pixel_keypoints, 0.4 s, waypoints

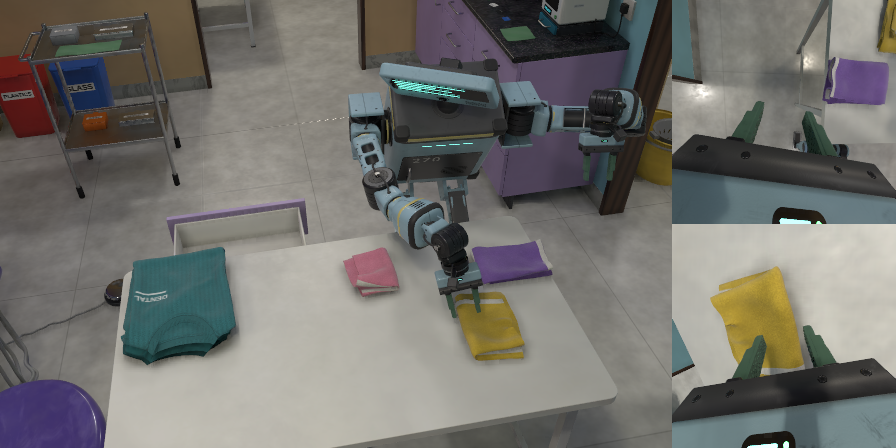R 339 225 1706, 27 88 38, -96 24 12, 53. L 748 -137 1862, 3 94 33, -100 2 5, 55. Base. Camera 2172, -5 -76 -65

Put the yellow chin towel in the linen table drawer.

R620586512 L763365500746427500772427500 B500500500
